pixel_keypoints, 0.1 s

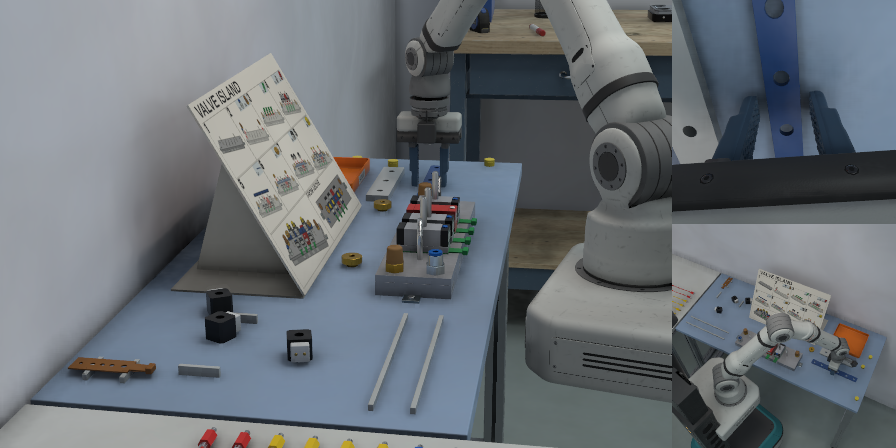R 169 -81 2032, 2 95 31, 98 4 -20, 40. Camera 566, -2 -95 -31

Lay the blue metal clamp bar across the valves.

R592336500586432498597433502
